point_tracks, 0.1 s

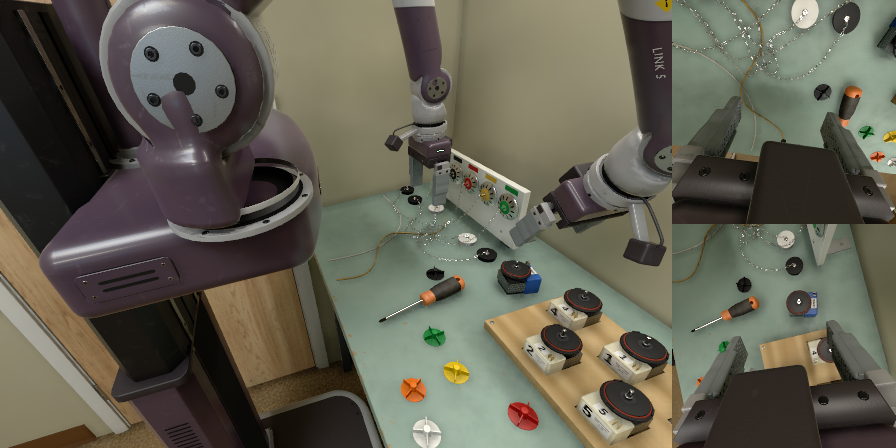R 335 8 522, -2 42 91, 98 -19 11, 94. L 206 -78 752, 12 84 53, 27 49 -83, 94. Base. Camera 528, -11 -84 -53
0: (606.4, 188.9, 0.413)
1: (515.2, 235.2, 0.516)
2: (581.1, 221.0, 0.528)
10: (427.6, 136.8, 0.688)
11: (439.4, 199.4, 0.705)
12: (414.4, 179.0, 0.799)
base: (0.000, 0.000, 0.000)

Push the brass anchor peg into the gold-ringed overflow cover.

done
